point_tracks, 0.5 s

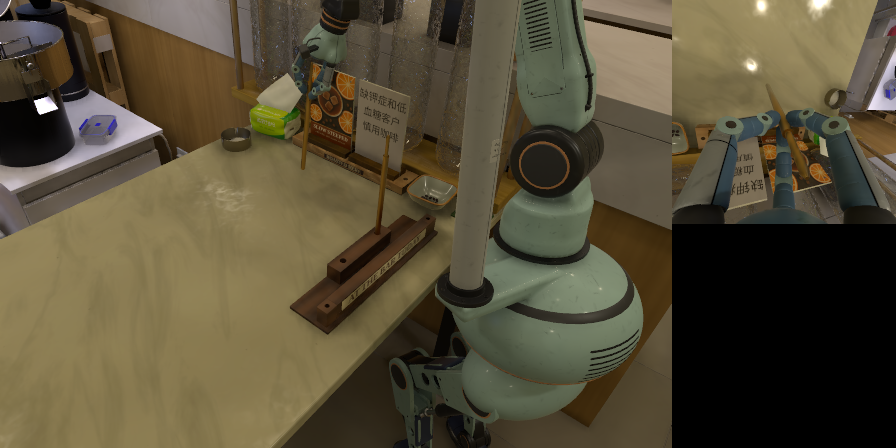R -58 -300 1119, -34 68 65, -45 -72 53, 6, tips 0 -13 145, 11 5 144, -7 4 143. Base. Camera 749, 3 -78 -63
0: (326.9, 39.7, 1.041)
1: (311.7, 92.4, 1.112)
2: (306.8, 85.6, 1.126)
3: (0.000, -0.013, 0.145)
4: (0.011, 0.005, 0.144)
5: (-0.007, 0.004, 0.143)
base: (0.000, 0.000, 0.000)

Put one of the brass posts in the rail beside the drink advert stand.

0: (310.8, 22.0, 1.125)
1: (298.6, 70.4, 1.203)
2: (297.6, 65.7, 1.215)
3: (0.000, 0.002, 0.137)
4: (-0.004, -0.005, 0.135)
5: (0.005, -0.006, 0.134)
